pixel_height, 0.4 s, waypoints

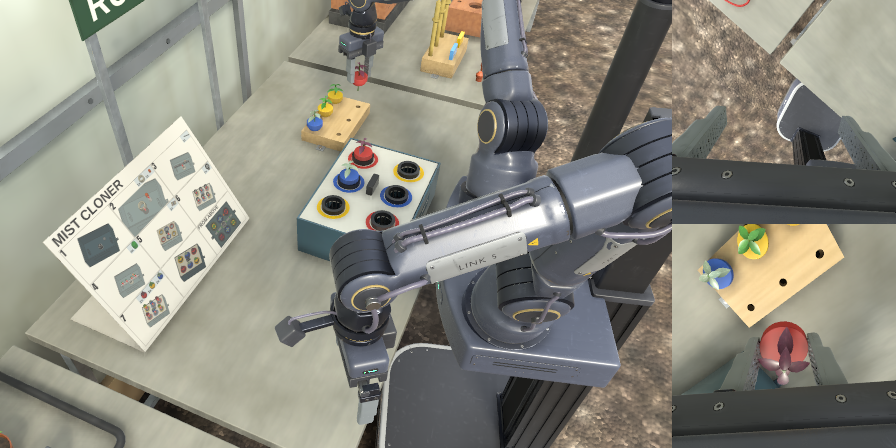R 83 820 1346, 0 100 1, 82 0 58, 45. L 42 699 390, 0 100 0, -22 0 97, 110. Base. Camera 1025, 2 72 69, 100 -3 0

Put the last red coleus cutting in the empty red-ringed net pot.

R364070242500463499497 L353374325500501500500 B501500500
